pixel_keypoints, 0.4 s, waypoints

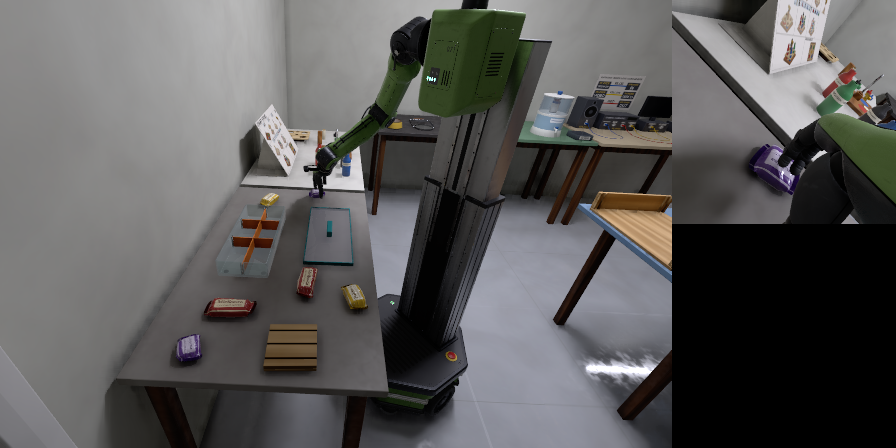R -73 -144 1419, 0 82 57, -23 -56 80, 65, tips 15 6 124, 23 87 126, 6 87 125, -10 40 66. Base. Camera 1433, 5 -85 -53

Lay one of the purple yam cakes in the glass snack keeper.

R484404508484449508480436506t500500500i500501500m500500500r500500500 B500500500
